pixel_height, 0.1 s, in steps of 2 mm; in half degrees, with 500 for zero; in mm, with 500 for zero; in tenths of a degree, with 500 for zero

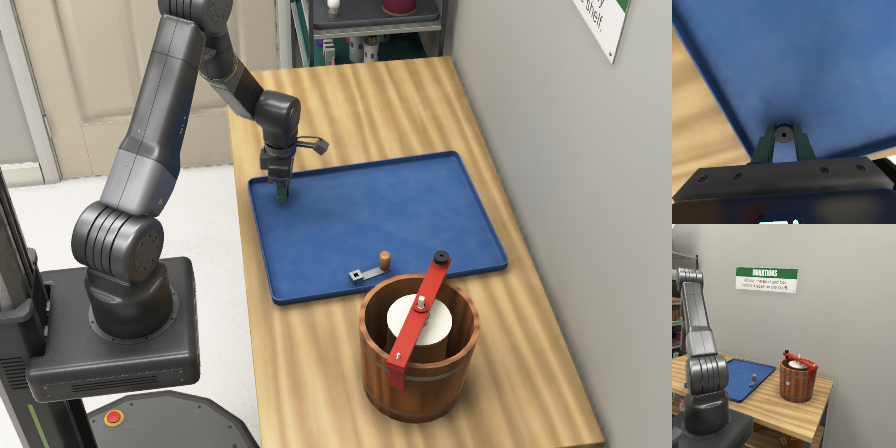R -106 1384 1469, 0 100 0, -6 0 -100, 25. Base. Camera 2204, 1 71 70, 100 -1 0

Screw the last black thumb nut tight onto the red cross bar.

R282191411500500500475 B500500500
